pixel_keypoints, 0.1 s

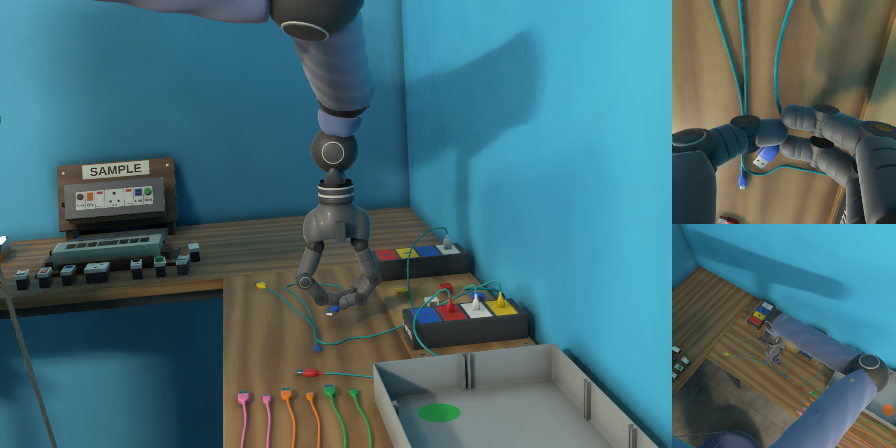R 6 136 1530, 3 97 23, 99 -6 13, 0, tips 0 -8 159, 15 6 160, -15 7 160. Base. Camera 537, -6 -97 -24

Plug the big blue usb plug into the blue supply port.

R501488494498591498509589498t500503498i500497499m500499499 B500500500
